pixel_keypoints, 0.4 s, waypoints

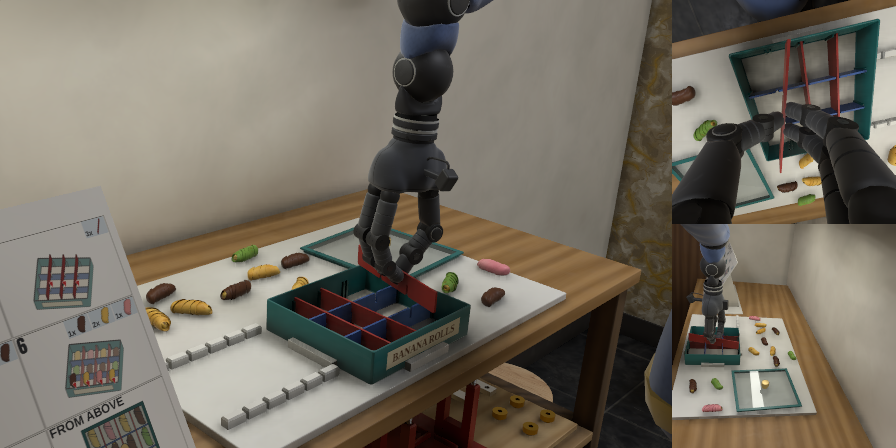R 82 55 1130, -11 95 31, -85 7 -51, 0, tips 0 -11 176, 15 9 178, -15 9 177. Base. Camera 533, 5 -94 -34

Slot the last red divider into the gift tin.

R571436501565561501554562502t500520490i500485493m500485493 B500500500
